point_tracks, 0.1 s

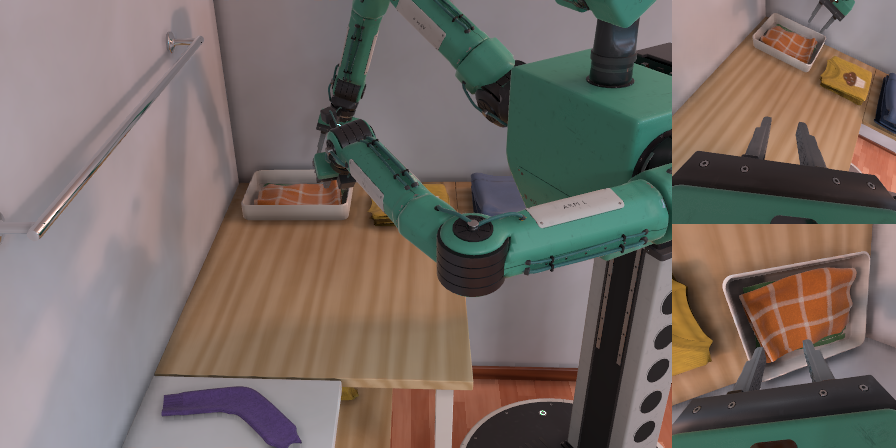R -18 -193 2028, -25 81 52, -96 -27 -4, 49. L 1 -91 1526, -13 28 95, 97 -17 18, 33. Base. Camera 1807, -6 -86 -51
0: (339.6, 115.5, 1.965)
1: (340.6, 157.2, 2.030)
2: (316.7, 150.4, 2.027)
10: (343.6, 158.9, 1.412)
11: (347.7, 177.5, 1.531)
12: (323.1, 181.5, 1.521)
base: (0.000, 0.000, 0.000)

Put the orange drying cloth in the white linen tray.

0: (328.4, 105.4, 1.946)
1: (334.1, 147.7, 2.010)
2: (308.6, 142.6, 2.010)
10: (343.7, 158.8, 1.412)
11: (347.8, 177.5, 1.531)
12: (323.2, 181.4, 1.521)
